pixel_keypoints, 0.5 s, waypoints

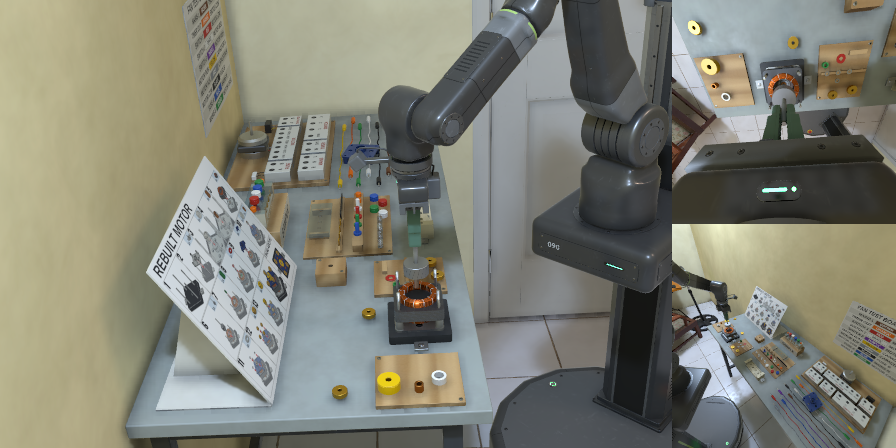R 133 22 1292, 9 87 48, 4 -48 88, 8. Base. Camera 826, -9 -88 -47

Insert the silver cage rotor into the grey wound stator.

R574459518578556519577547514 B500500500
